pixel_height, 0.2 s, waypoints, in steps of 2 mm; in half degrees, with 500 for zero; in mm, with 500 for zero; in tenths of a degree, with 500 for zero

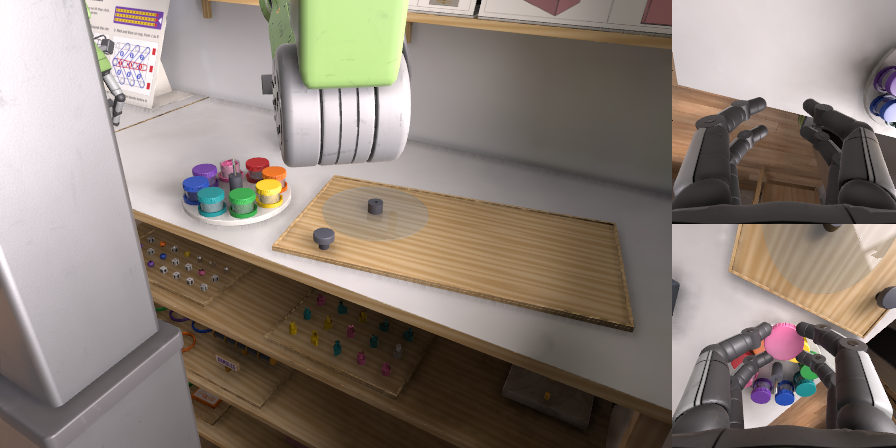R -72 368 879, 1 100 -1, 11 -1 -99, 25, tips 19 -20 145, 18 21 145, -18 21 145, -18 -21 145. L -463 342 950, 0 100 0, 96 0 -29, 40, tips 18 28 147, 18 -28 147, -18 -28 146, -18 28 147. Base. Camera 1277, 0 52 86, 100 -1 0

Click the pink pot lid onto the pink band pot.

R271142455500492501485t499523490i501465482m501466483r501534483 L095119468499501499501t500500500i500500500m500500500r500501500 B500500500
